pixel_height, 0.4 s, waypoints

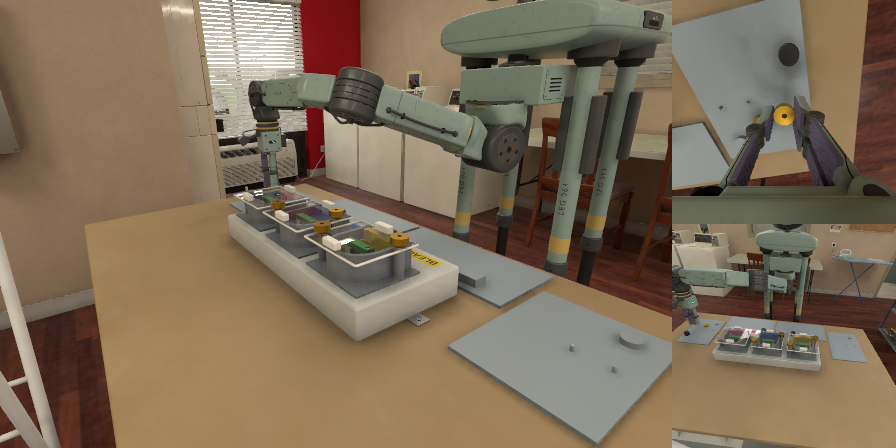R -195 259 1090, 0 100 1, -38 -1 92, 24. Base. Camera 309, -1 34 94, 100 3 0

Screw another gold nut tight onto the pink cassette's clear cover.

R274171095499448500493 B500500500
